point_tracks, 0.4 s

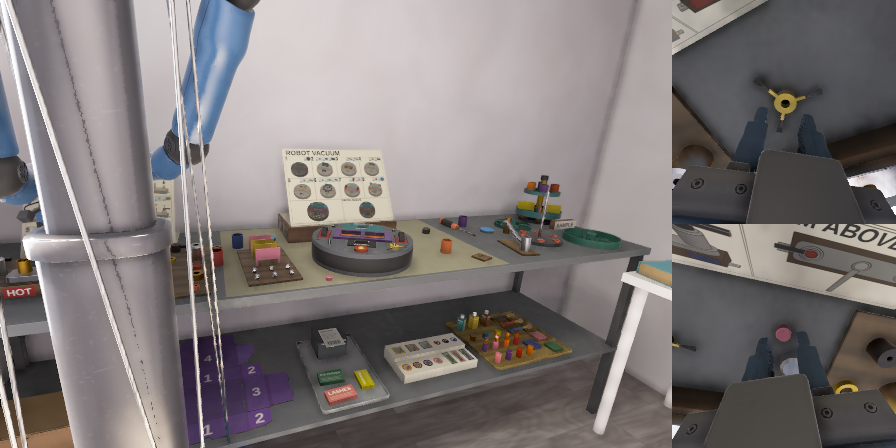R -626 62 1065, -4 96 28, 75 -15 65, 28. L -757 84 970, -4 96 27, 96 11 -24, 35. Base. Camera 422, 4 -96 -28
0: (125.7, 204.9, 1.032)
1: (121.6, 244.6, 1.049)
2: (139.3, 241.6, 1.081)
10: (55.8, 211.3, 0.937)
11: (71.1, 254.4, 0.963)
12: (55.8, 251.8, 0.976)
base: (0.000, 0.000, 0.000)

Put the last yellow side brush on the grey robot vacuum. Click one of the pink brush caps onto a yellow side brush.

0: (126.0, 206.2, 1.032)
1: (121.9, 245.9, 1.050)
2: (139.6, 242.8, 1.081)
10: (55.7, 212.6, 0.936)
11: (71.1, 255.6, 0.963)
12: (55.8, 252.9, 0.976)
